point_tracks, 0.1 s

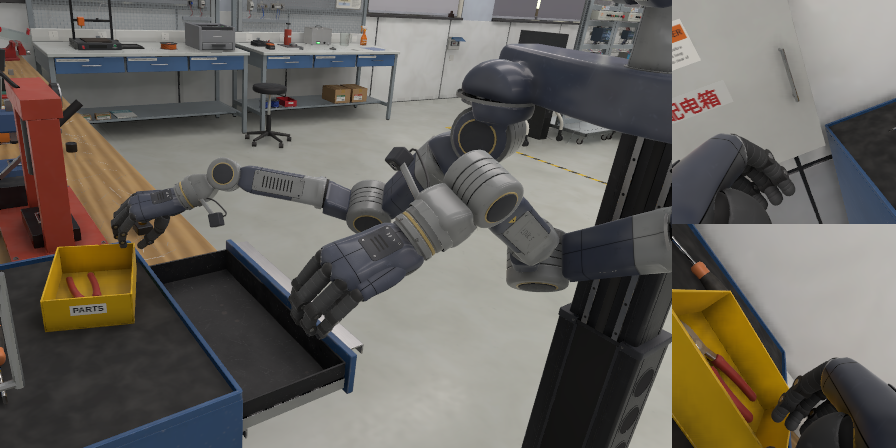R -415 37 1135, -54 70 46, -76 -17 -63, 22, tips 15 29 124, 21 65 126, 4 66 125, -12 66 122, -28 68 109. L -24 100 657, -47 73 49, 74 2 67, 26, tips 15 -27 124, 21 -68 125, 4 -67 125, -12 -68 122, -27 -70 109. Camera 729, 8 -91 -41
0: (155.3, 198.7, 1.080)
1: (142.2, 242.4, 1.148)
2: (122.1, 239.3, 1.122)
3: (0.015, 0.029, 0.124)
4: (0.021, 0.065, 0.126)
5: (0.004, 0.066, 0.125)
6: (-0.012, 0.066, 0.122)
7: (-0.028, 0.068, 0.109)
10: (365.0, 233.8, 0.597)
11: (329.6, 305.6, 0.672)
12: (299.8, 308.7, 0.641)
13: (0.015, -0.027, 0.124)
14: (0.021, -0.068, 0.125)
15: (0.004, -0.067, 0.125)
16: (-0.012, -0.068, 0.122)
17: (-0.027, -0.070, 0.109)

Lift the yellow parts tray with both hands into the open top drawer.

0: (155.7, 203.6, 1.084)
1: (142.8, 246.9, 1.153)
2: (122.6, 243.9, 1.127)
3: (0.015, 0.028, 0.125)
4: (0.021, 0.065, 0.125)
5: (0.004, 0.065, 0.126)
6: (-0.013, 0.066, 0.122)
10: (364.8, 233.8, 0.597)
11: (329.5, 305.6, 0.672)
12: (299.7, 308.9, 0.641)
13: (0.015, -0.027, 0.125)
14: (0.021, -0.067, 0.125)
